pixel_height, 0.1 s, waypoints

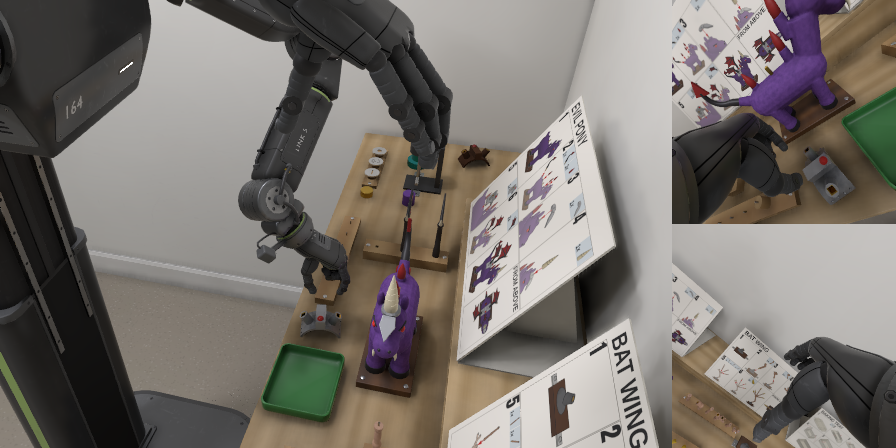R 17 193 350, 0 100 0, 97 0 -23, 81, tips 13 -10 103, 18 89 104, 3 90 105, -11 90 102, -24 88 86. L -4 712 728, 0 100 -1, -100 0 4, 21, tips 13 -16 104, 13 -62 105, 5 -37 62, -9 -34 56, -18 -33 50. Base. Camera 796, 1 62 79, 100 -2 0

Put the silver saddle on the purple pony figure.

R356129603 L321293074500500500501t500500500m500500500r500500499l501500500 B501499500
